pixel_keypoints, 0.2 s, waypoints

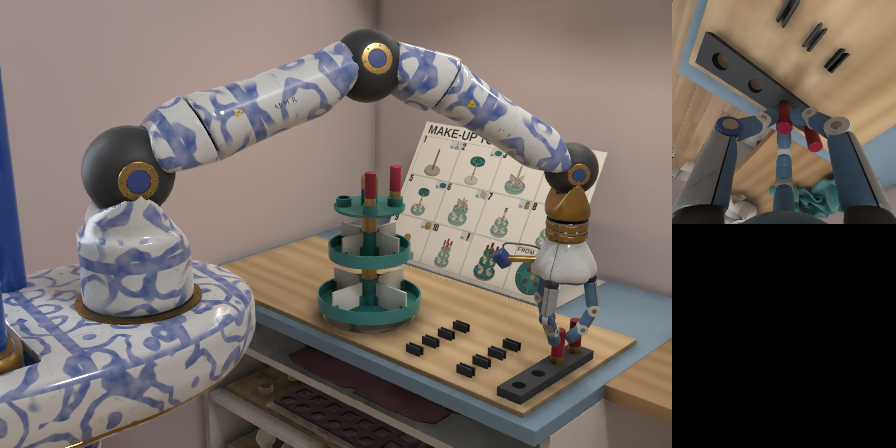R 333 162 1295, 1 95 30, 61 -25 76, 16, tips 0 -16 147, 14 8 147, -14 8 147. Camera 626, 0 -95 -31

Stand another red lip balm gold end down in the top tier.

R726540498716658500725648497t500501500i499500500m502499500
